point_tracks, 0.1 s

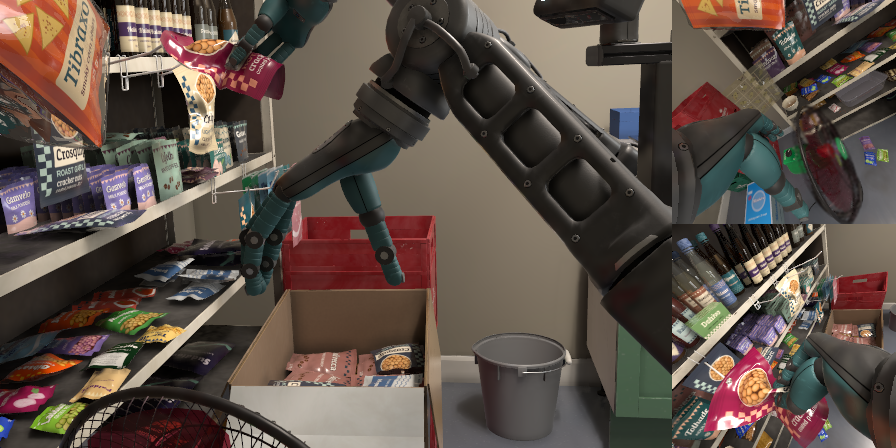R -130 -214 965, -70 70 -15, -13 9 99, 1, tips 11 28 124, 22 42 123, 5 47 125, -13 47 121. L -8 44 654, 5 98 21, 100 -3 -8, 96, tips 15 12 123, 21 -106 124, 4 -106 125, -13 -107 122. Base. Camera 1159, -5 -98 -21
0: (300.5, -2.7, 0.983)
1: (234.8, 55.2, 0.955)
2: (234.9, 60.2, 0.976)
3: (0.011, 0.028, 0.124)
4: (0.022, 0.042, 0.123)
5: (0.005, 0.047, 0.125)
6: (-0.013, 0.047, 0.121)
10: (318.3, 135.8, 0.629)
11: (391.9, 271.1, 0.649)
12: (260.1, 274.7, 0.658)
13: (0.015, 0.012, 0.123)
14: (0.021, -0.106, 0.124)
15: (0.004, -0.106, 0.125)
16: (-0.013, -0.107, 0.122)
base: (0.000, 0.000, 0.000)

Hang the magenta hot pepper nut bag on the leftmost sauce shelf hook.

0: (298.3, -0.6, 0.985)
1: (232.6, 57.4, 0.957)
2: (232.8, 62.1, 0.976)
3: (0.017, 0.047, 0.119)
4: (0.020, 0.036, 0.119)
5: (0.005, 0.041, 0.122)
10: (318.2, 135.7, 0.629)
11: (391.8, 271.0, 0.649)
12: (260.0, 274.6, 0.658)
